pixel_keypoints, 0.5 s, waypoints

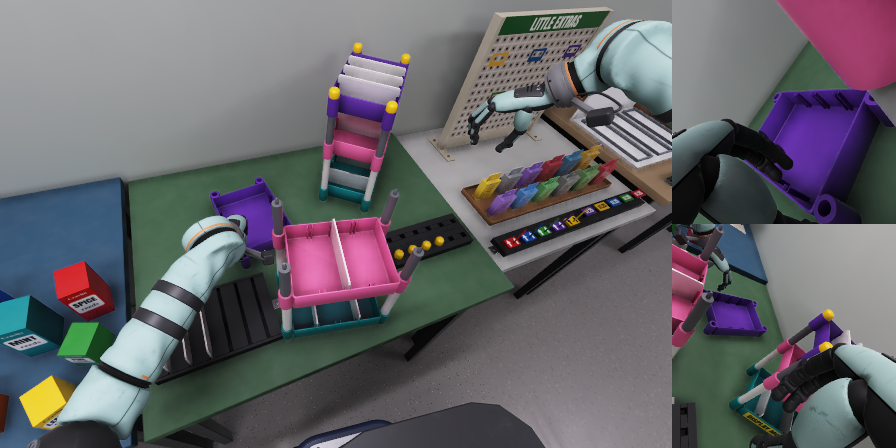R 270 -145 568, -11 61 79, -90 -40 18, 31, tips 13 18 104, 18 61 105, 3 61 105. L -203 44 689, -12 53 84, 10 85 -52, 48, tips 13 -9 105, 18 -70 105, 3 -70 106. Base. Camera 1437, 11 -61 -79

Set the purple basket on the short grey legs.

R696276506669380505644366506t500500500i501500500m500500500 L399492523406558520406513522t500500500i500500500m500500500 B500500500
